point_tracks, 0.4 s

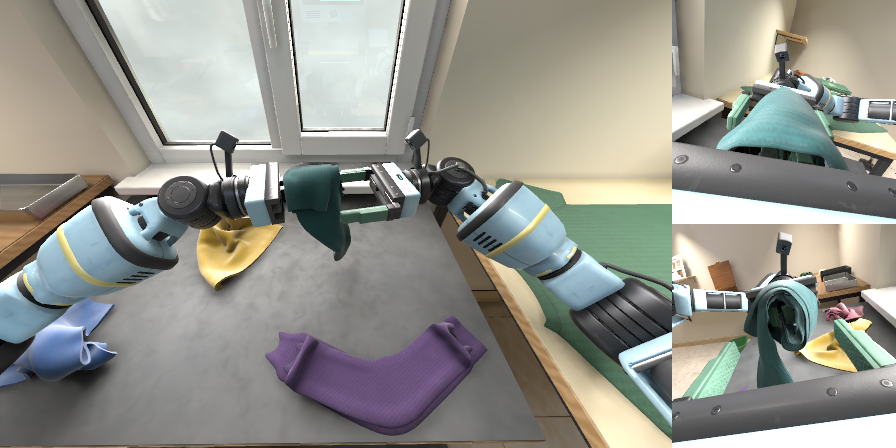R 7 -50 393, -98 14 -15, -20 -66 72, 106. L -18 -67 375, 98 -17 12, 20 66 -73, 4. Base. Head 0 43. Camera 608, 0 -73 -68
0: (403.1, 186.8, 0.410)
1: (347.8, 217.8, 0.347)
2: (332.2, 176.0, 0.438)
10: (250.9, 193.9, 0.361)
11: (325.4, 186.5, 0.366)
12: (323.1, 179.1, 0.383)
base: (0.000, 0.000, 0.000)
head: (-0.001, 0.750)

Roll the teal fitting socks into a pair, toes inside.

0: (397.9, 187.0, 0.409)
1: (341.5, 218.3, 0.346)
2: (327.0, 176.3, 0.436)
10: (251.0, 193.8, 0.361)
11: (325.6, 186.7, 0.366)
12: (323.1, 178.9, 0.384)
